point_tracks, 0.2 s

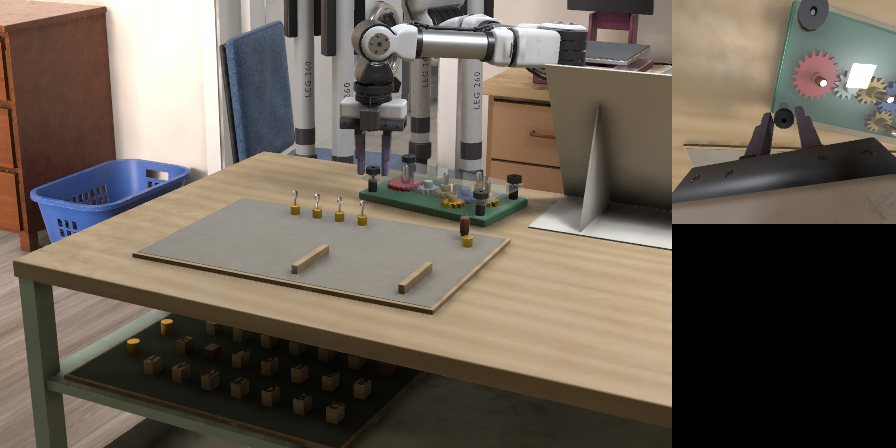R 65 -99 1968, 1 95 32, 98 6 -20, 31. Base. Camera 604, -1 -95 -32
0: (372.6, 99.7, 1.930)
1: (358.0, 166.1, 1.973)
2: (386.6, 167.5, 1.963)
base: (0.000, 0.000, 0.000)

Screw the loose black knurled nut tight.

0: (372.7, 99.8, 1.929)
1: (358.8, 168.3, 1.960)
2: (386.1, 165.6, 1.975)
